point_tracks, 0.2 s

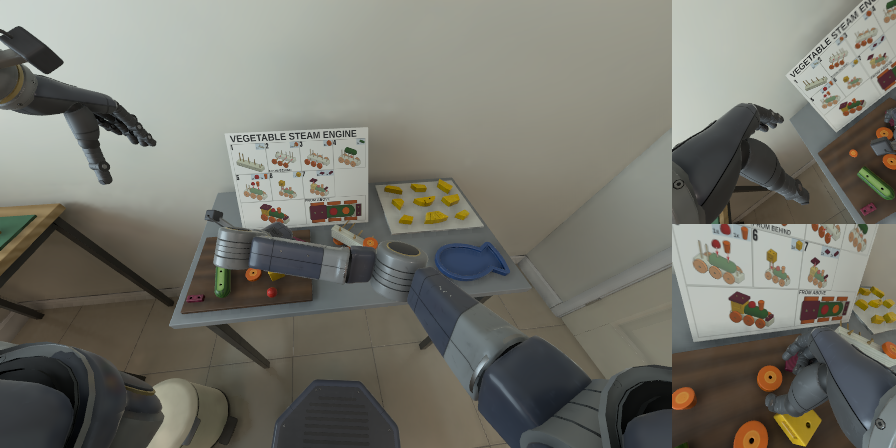R -180 65 639, -25 50 83, 56 -62 54, 37, tips 15 11 124, 15 82 125, 6 44 74, -10 40 66, -21 39 59. L -370 -119 398, 0 66 75, -3 75 -66, 96, tips 15 12 123, 21 -106 124, 4 -106 125, -13 -107 122, -28 -104 102. Base. Camera 579, 0 -66 -75
0: (272.9, 225.3, 0.539)
1: (264.7, 252.8, 0.624)
2: (279.0, 239.2, 0.654)
3: (0.015, 0.011, 0.124)
4: (0.015, 0.082, 0.125)
5: (0.006, 0.044, 0.074)
6: (-0.010, 0.040, 0.066)
7: (-0.021, 0.039, 0.059)
10: (65.9, 78.3, 0.308)
11: (103.3, 175.7, 0.360)
12: (146.0, 139.3, 0.436)
13: (0.015, 0.012, 0.123)
14: (0.021, -0.106, 0.124)
15: (0.004, -0.106, 0.125)
16: (-0.013, -0.107, 0.122)
17: (-0.028, -0.104, 0.102)
base: (0.000, 0.000, 0.000)

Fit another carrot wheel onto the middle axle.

0: (272.7, 229.5, 0.557)
1: (265.3, 254.7, 0.643)
2: (277.7, 242.7, 0.670)
3: (0.015, 0.015, 0.124)
4: (0.015, 0.077, 0.125)
6: (-0.010, 0.041, 0.065)
7: (-0.021, 0.039, 0.060)
10: (66.1, 78.5, 0.308)
11: (103.4, 175.7, 0.360)
12: (146.1, 139.4, 0.437)
